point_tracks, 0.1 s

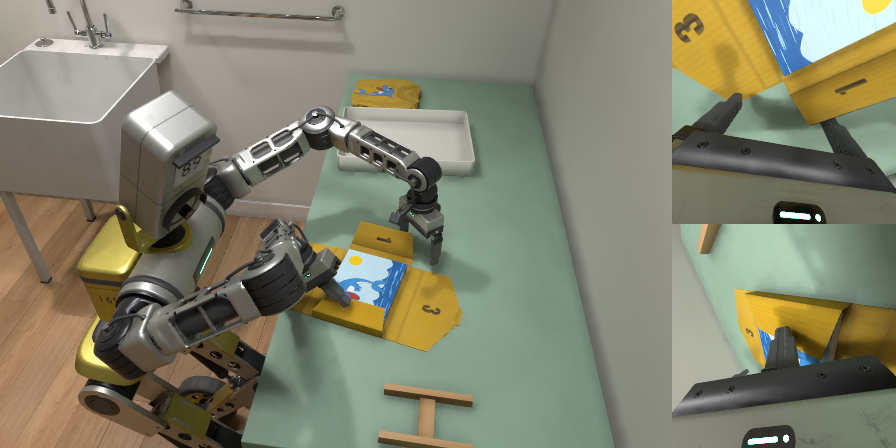R 19 170 1232, 68 69 26, -69 46 56, 0. L 198 50 1330, 5 75 66, -49 -56 67, 110. Base. Camera 1777, -1 -75 -66
0: (306.0, 263.5, 1.200)
1: (346.6, 297.8, 1.226)
2: (340.3, 301.2, 1.237)
10: (420.4, 205.1, 1.251)
11: (402.1, 228.7, 1.374)
12: (434.2, 260.2, 1.287)
base: (0.000, 0.000, 0.000)

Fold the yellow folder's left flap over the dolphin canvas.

0: (306.9, 265.8, 1.203)
1: (346.6, 300.3, 1.231)
2: (340.2, 303.6, 1.243)
10: (414.3, 215.7, 1.215)
11: (397.9, 239.1, 1.338)
12: (426.2, 273.5, 1.246)
